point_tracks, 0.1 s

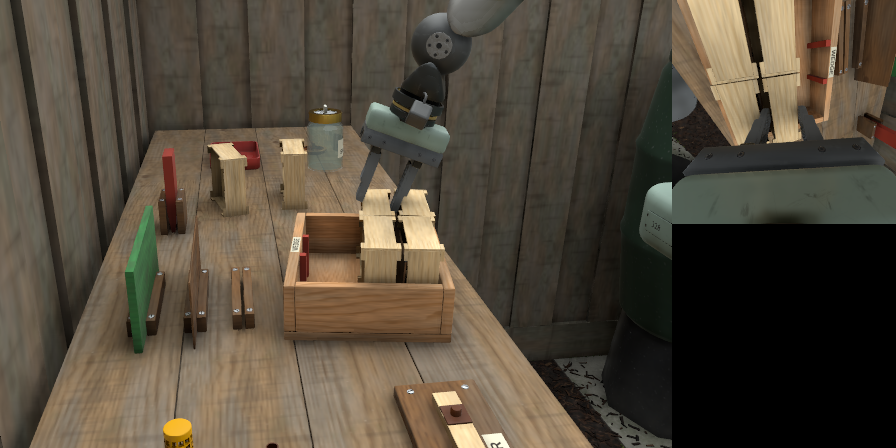R 60 -37 928, -34 87 37, -94 -32 -12, 40. Camera 437, 1 -93 -37
0: (410.0, 117.6, 0.884)
1: (397.6, 203.2, 0.932)
2: (358.0, 189.6, 0.925)

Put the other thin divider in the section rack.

0: (413.7, 104.3, 0.877)
1: (401.2, 191.3, 0.924)
2: (361.2, 177.6, 0.917)
